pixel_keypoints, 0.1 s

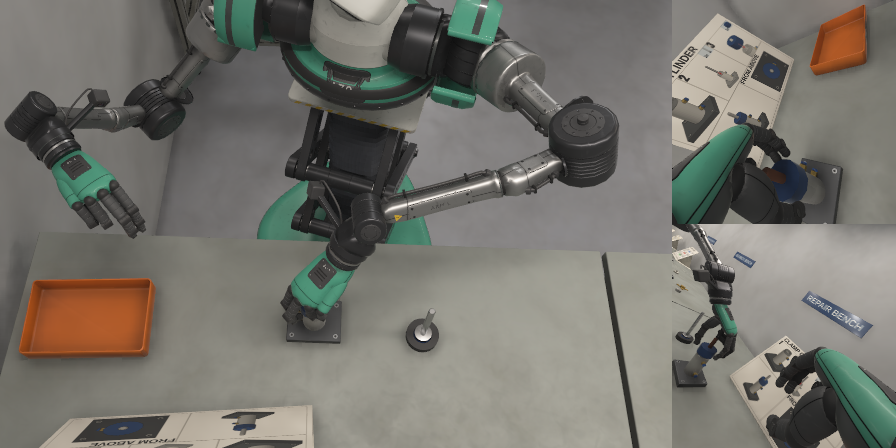R -330 -1 1035, 38 76 53, 57 26 -78, 34, tips 15 23 124, 23 71 125, 7 72 125, -10 40 66, -22 39 60. L -42 130 1117, -1 45 89, 75 -59 30, 56, tips 15 -11 124, 24 -82 125, 6 -82 125, -10 -40 66, -21 -40 59. Base. Camera 1163, 1 -46 -89

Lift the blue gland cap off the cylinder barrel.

R250408500289492498299504502t500500500i500499500m500499500r500500500l500500500 L474573499497601496453624504t500500500i500500500m500500500r500500500l500501501 B500500500
